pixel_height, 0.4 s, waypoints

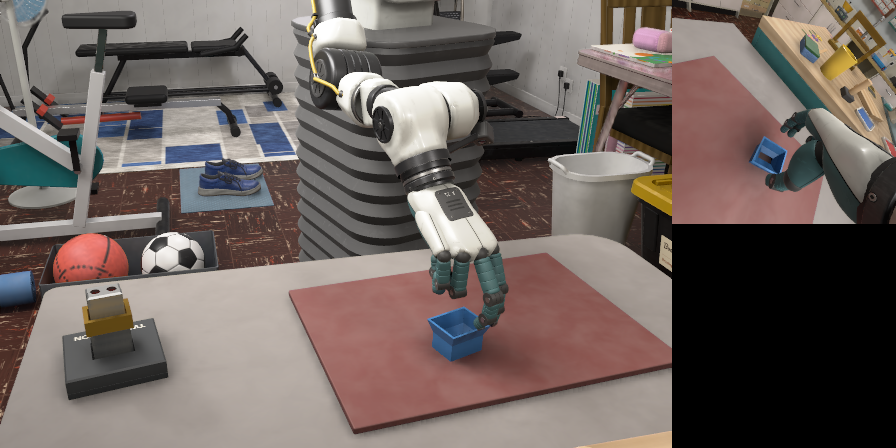R 149 407 688, 0 100 0, 50 0 -87, 70, tips 15 4 125, 23 89 125, 6 89 125, -10 40 66, -22 39 59. Base. Camera 487, 0 41 91, 100 0 0

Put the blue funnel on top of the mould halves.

R462299079500500500496t500503500i500497500m500497500r500500500l500500500 B500500500
